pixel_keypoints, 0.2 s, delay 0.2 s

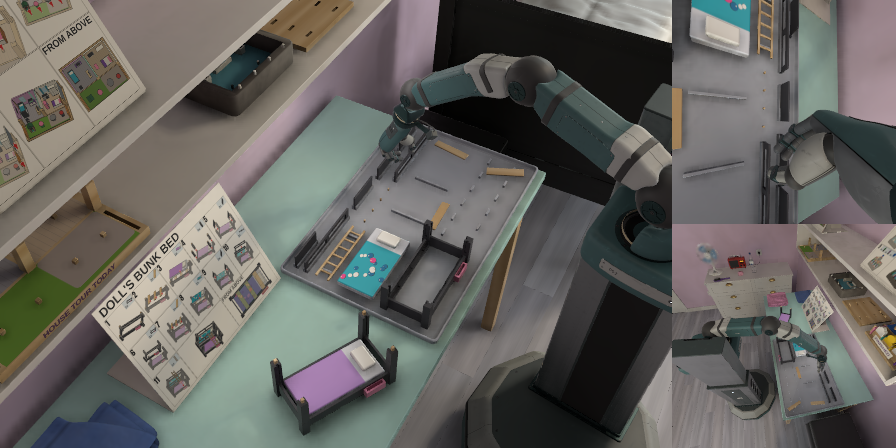R 180 -187 2010, 42 29 86, -87 40 29, 19, tips 15 30 124, 24 64 125, 6 64 125. Base. Camera 1508, -1 -66 -75

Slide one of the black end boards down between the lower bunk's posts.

R547356510566386510554389510t500500500i500500500m500500500
